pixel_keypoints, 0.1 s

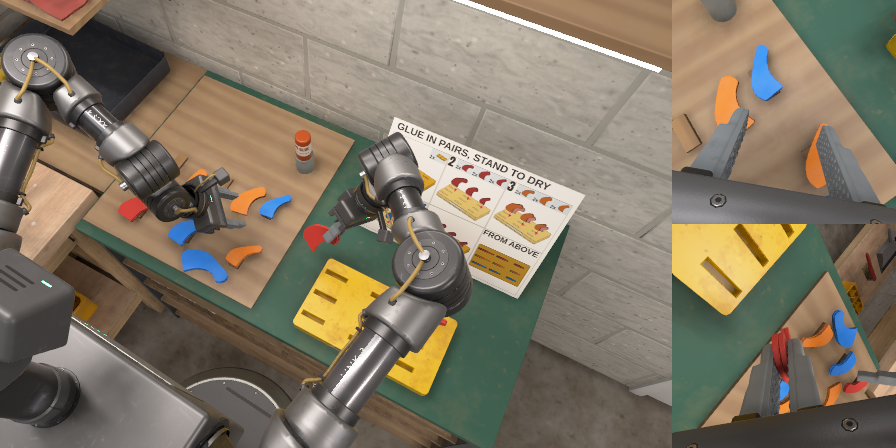R -8 24 1042, -55 53 64, -65 21 -73, 9. L -223 -31 1087, 46 10 88, 30 92 -25, 59. Base. Camera 1116, 1 -44 -90

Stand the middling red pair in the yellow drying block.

R537485483513529490506536495 L344454517383495517374449520 B500500500
